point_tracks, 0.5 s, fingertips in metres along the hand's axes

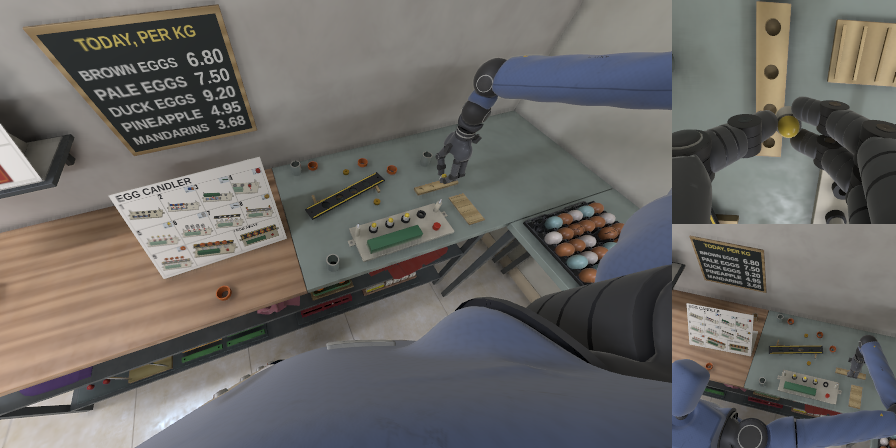R 416 -191 958, 1 54 84, 33 79 -52, 10, tips 0 -16 176, 15 15 177, -15 17 177. Base. Head -14 56. Camera 789, 0 -55 -83
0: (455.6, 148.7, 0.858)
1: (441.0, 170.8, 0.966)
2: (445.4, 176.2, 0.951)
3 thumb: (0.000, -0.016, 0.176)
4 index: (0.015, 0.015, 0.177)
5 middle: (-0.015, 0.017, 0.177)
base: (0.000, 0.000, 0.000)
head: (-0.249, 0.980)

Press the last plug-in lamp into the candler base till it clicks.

0: (445.0, 161.8, 0.780)
1: (431.2, 185.4, 0.885)
2: (434.2, 189.5, 0.875)
3 thumb: (0.000, -0.004, 0.170)
4 index: (0.015, 0.005, 0.174)
5 middle: (-0.015, 0.006, 0.174)
